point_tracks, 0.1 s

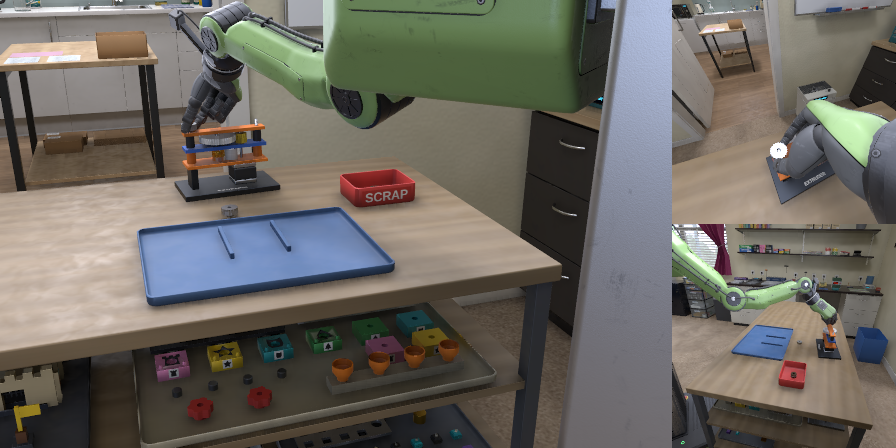R -246 -171 1186, -55 76 35, 28 -23 93, 12, tips 14 28 124, 16 65 125, 7 45 64, -10 42 57. Base. Camera 1245, -1 -93 -36
0: (226.2, 64.5, 1.143)
1: (187.1, 124.1, 1.171)
2: (196.0, 122.3, 1.201)
3: (0.014, 0.028, 0.124)
4: (0.016, 0.065, 0.125)
5: (0.007, 0.045, 0.064)
6: (-0.010, 0.042, 0.057)
base: (0.000, 0.000, 0.000)

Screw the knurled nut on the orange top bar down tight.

0: (219.1, 59.9, 1.149)
1: (186.1, 124.2, 1.170)
2: (194.5, 122.1, 1.203)
3: (0.014, 0.026, 0.124)
4: (0.015, 0.068, 0.125)
5: (0.007, 0.045, 0.063)
6: (-0.010, 0.042, 0.056)
base: (0.000, 0.000, 0.001)
